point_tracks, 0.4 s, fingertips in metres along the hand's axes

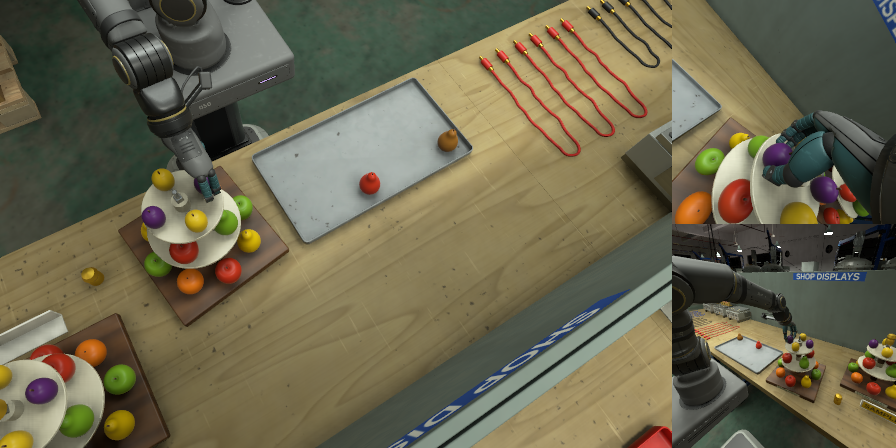R -224 -73 763, -10 38 92, 50 82 -28, 32, tips 13 16 104, 18 60 105, 3 61 106. Base. Camera 909, 6 -38 -92
0: (191.6, 142.9, 0.653)
1: (199.0, 168.8, 0.771)
2: (211.5, 192.9, 0.756)
3 thumb: (0.013, 0.016, 0.104)
4 index: (0.018, 0.060, 0.105)
5 middle: (0.003, 0.061, 0.106)
base: (0.000, 0.000, 0.000)

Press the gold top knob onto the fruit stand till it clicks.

0: (185.6, 131.6, 0.628)
1: (192.5, 156.5, 0.748)
2: (208.9, 188.7, 0.729)
3 thumb: (0.013, 0.010, 0.104)
4 index: (0.018, 0.069, 0.105)
5 middle: (0.003, 0.070, 0.105)
